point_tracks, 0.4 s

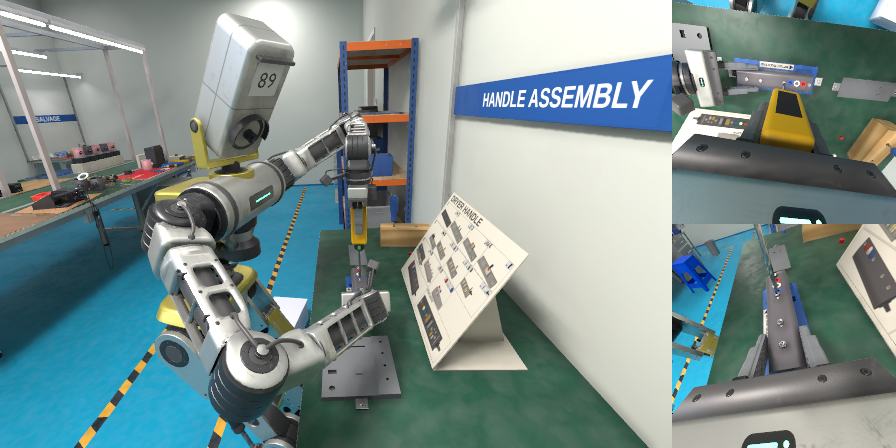R 70 195 838, 1 12 99, 100 -4 -1, 43. L 63 6 852, 5 93 36, 12 -36 93, 42. Base. Camera 524, -4 -94 -35
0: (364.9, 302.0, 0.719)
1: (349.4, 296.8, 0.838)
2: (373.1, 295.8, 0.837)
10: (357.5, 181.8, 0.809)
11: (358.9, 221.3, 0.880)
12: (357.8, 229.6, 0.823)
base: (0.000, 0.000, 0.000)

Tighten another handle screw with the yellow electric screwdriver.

0: (365.0, 303.2, 0.720)
1: (351.1, 298.4, 0.839)
2: (371.8, 297.6, 0.838)
10: (357.6, 184.3, 0.812)
11: (358.9, 224.1, 0.878)
12: (357.9, 231.2, 0.831)
